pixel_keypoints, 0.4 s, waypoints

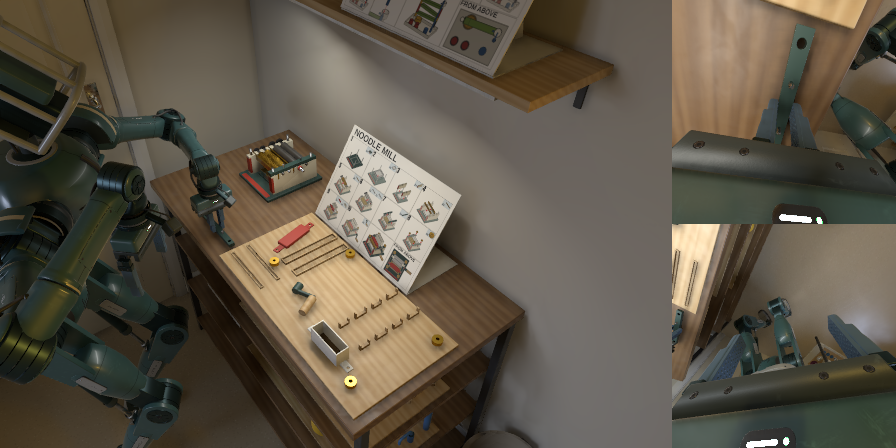R -365 85 1034, 0 76 66, -13 65 -75, 110. L -352 5 1565, 0 76 65, -79 40 -46, 18. Base. Camera 1854, 0 -76 -65

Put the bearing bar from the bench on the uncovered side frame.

R299494500 L389395515392448516397442514 B500500500
